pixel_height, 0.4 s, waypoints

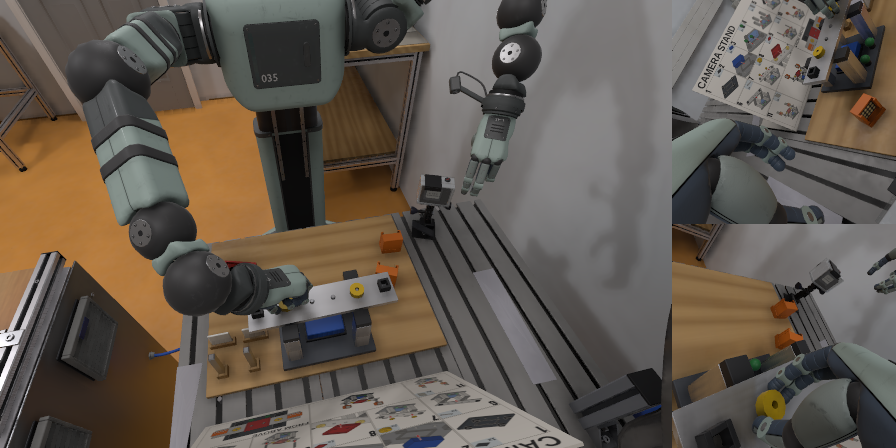R -83 498 266, 0 100 0, 80 0 60, 21, tips 13 22 104, 20 56 105, 5 56 105, -8 34 55. L 244 411 467, 1 100 0, 33 0 94, 44, tips 13 -11 104, 20 -68 105, 5 -68 105, -8 -34 55. Base. Camera 635, 0 75 66, 100 0 0

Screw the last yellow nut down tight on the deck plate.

R284301136501599501479t504535483i497480493m499481491r500500497 L469178225500500500501t500500500i500500500m500500500r500500500 B500500500
